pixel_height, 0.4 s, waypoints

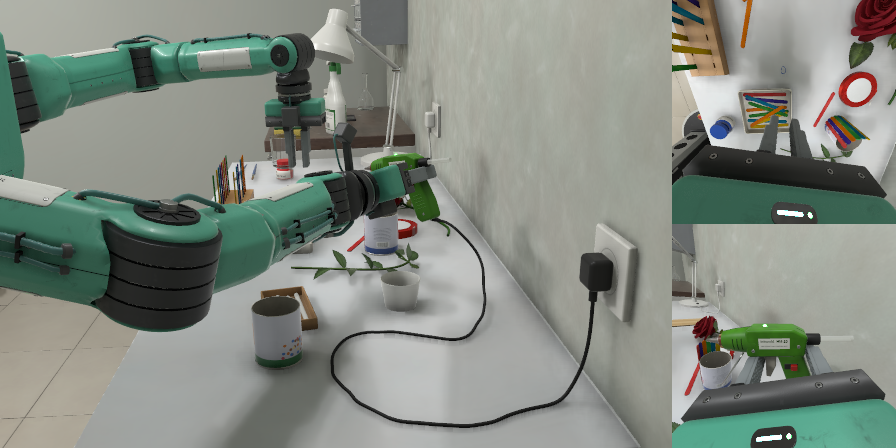R 116 256 1041, 69 3 72, 68 -37 -63, 55. L -84 276 1289, 1 100 3, 98 -1 -19, 17. Base. Camera 438, -1 30 95, 100 4 0

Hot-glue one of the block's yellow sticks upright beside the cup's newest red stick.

R412176182 L258156161501487501500 B500500500
